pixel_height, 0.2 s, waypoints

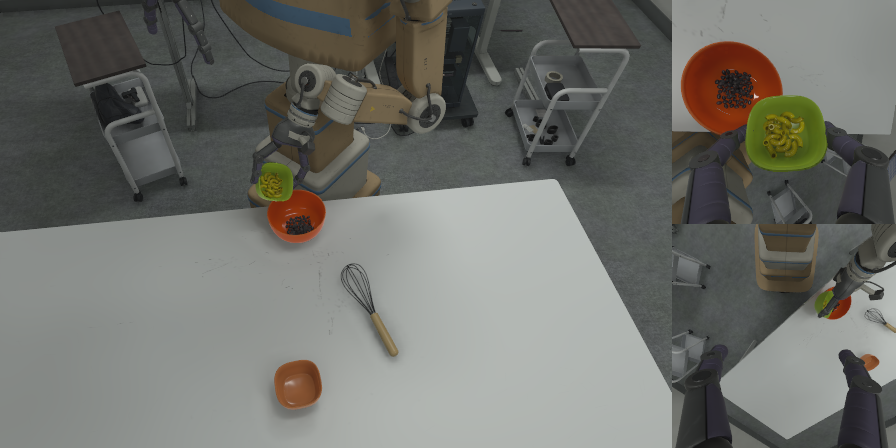R -277 486 763, 0 100 0, 79 0 -61, 126, tips 0 -74 146, 0 74 147. L -131 790 705, -40 84 -37, -81 -51 -28, 76, tips 0 49 146, 0 -44 147. Camera 914, 0 80 60, 100 0 0

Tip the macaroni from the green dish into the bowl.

R178040429500500500500 L276181123507500510486t500488499i500519498
